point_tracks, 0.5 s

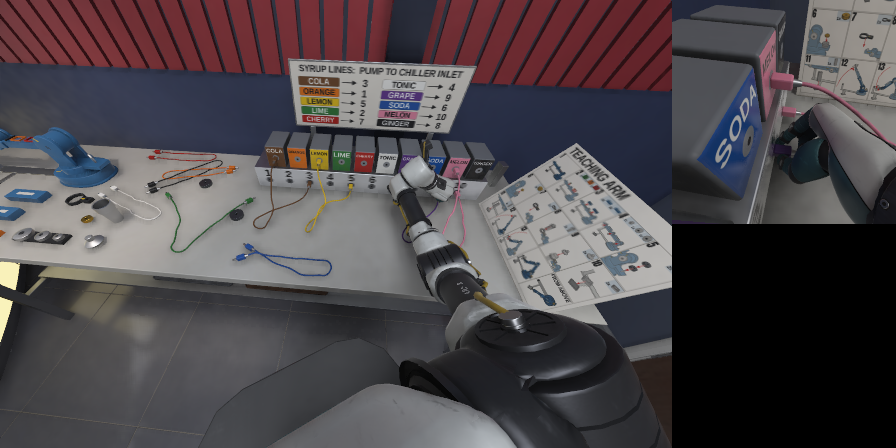R 370 -123 838, 13 14 98, 97 19 -15, 0, tips 9 39 122, 20 64 129, 6 45 63, -10 43 55, -22 42 51. Base. Head -25 48. Camera 600, 1 -65 -76
0: (445.5, 179.7, 0.720)
1: (431.2, 189.8, 0.840)
2: (436.8, 190.7, 0.837)
3: (0.009, 0.039, 0.122)
4: (0.020, 0.064, 0.129)
5: (0.006, 0.045, 0.063)
6: (-0.010, 0.043, 0.055)
7: (-0.022, 0.042, 0.051)
base: (0.000, 0.000, 0.000)
head: (-0.436, 0.838)

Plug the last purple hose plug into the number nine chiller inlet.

0: (451.4, 178.9, 0.707)
1: (430.5, 188.8, 0.827)
2: (442.5, 189.9, 0.824)
3: (0.015, 0.022, 0.124)
4: (0.014, 0.073, 0.125)
5: (0.006, 0.044, 0.071)
6: (-0.010, 0.040, 0.061)
7: (-0.021, 0.040, 0.055)
